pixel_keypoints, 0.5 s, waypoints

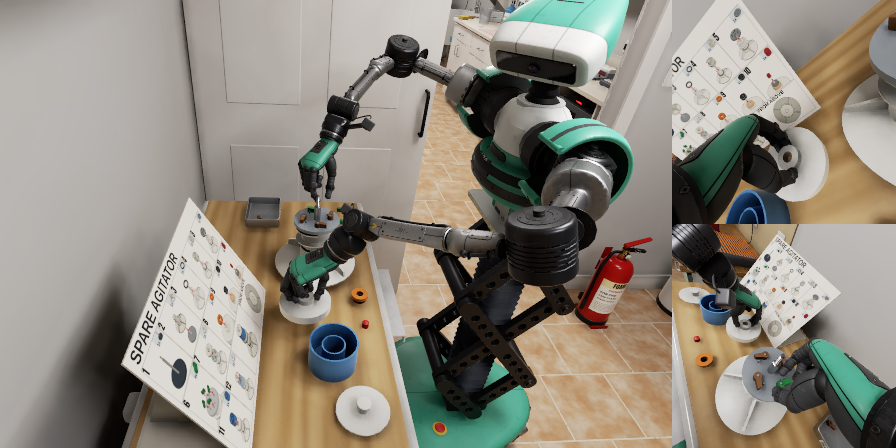R -33 -69 1081, 8 90 42, -73 34 -59, 8, tips 15 30 124, 15 64 125, 6 44 74, -10 40 66, -22 40 59. L -67 155 956, -7 83 55, 99 1 11, 30, tips 15 -23 125, 23 -68 126, 6 -68 125, -10 -43 56, -22 -42 51. Base. Camera 751, 6 -83 -56

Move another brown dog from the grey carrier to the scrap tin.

R495391497500463486485463498t500500500i499501500m500500500r500500500l500500500 L471539500477604499460604500t501482496i499512497m501507498r500500500l501501500
